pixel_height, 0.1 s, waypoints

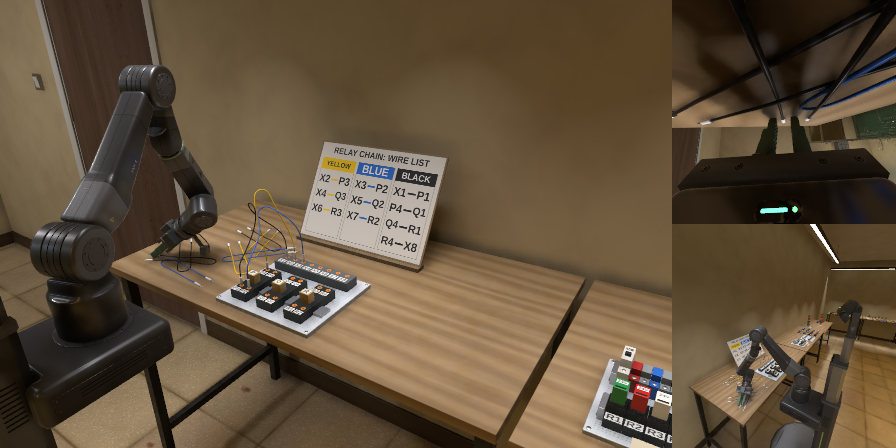R -573 662 1394, -76 62 19, -25 0 -97, 19. Base. Camera 677, -2 39 92, 100 5 0

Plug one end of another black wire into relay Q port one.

R157251015500500500481 B500500500
